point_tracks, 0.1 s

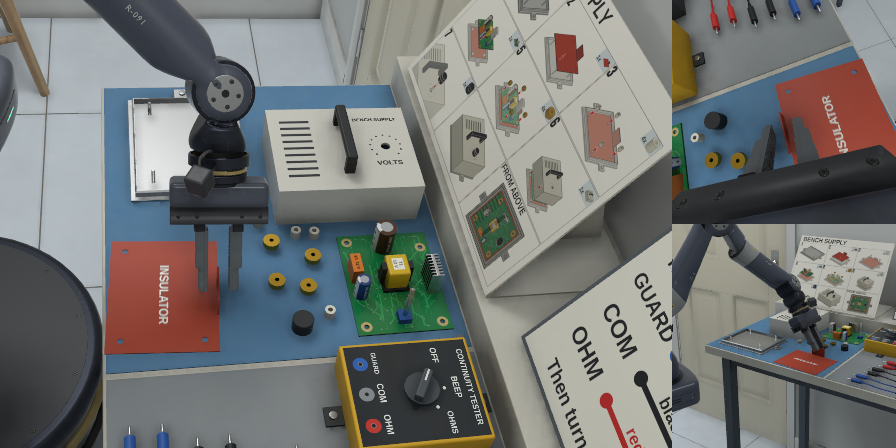R -139 66 1059, -4 97 26, -98 0 -17, 24. Base. Camera 886, 13 -65 -74
0: (218.0, 179.0, 1.029)
1: (236.0, 278.4, 1.063)
2: (198.4, 278.9, 1.056)
base: (0.000, 0.000, 0.000)

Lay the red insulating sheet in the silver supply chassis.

0: (218.3, 183.6, 1.034)
1: (236.4, 282.3, 1.069)
2: (198.9, 282.9, 1.061)
